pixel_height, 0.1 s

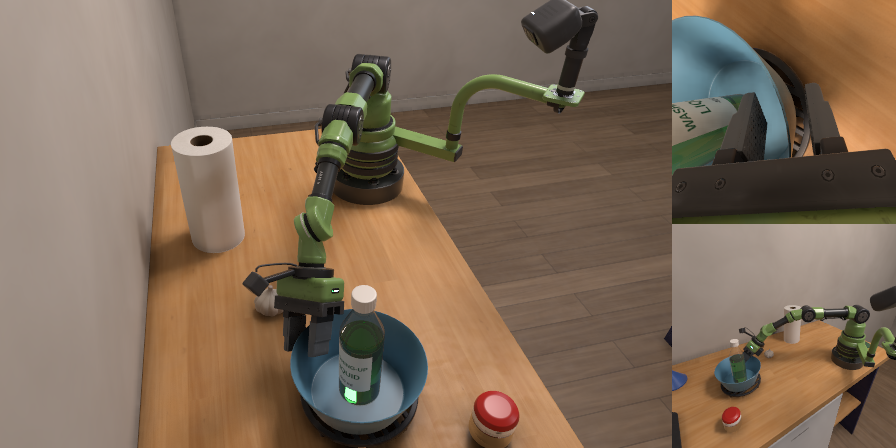R -43 630 501, -6 77 -64, -80 35 49, 36. Camera 707, 0 62 78, 100 0 0

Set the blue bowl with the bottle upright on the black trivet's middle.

R306325102500500500500
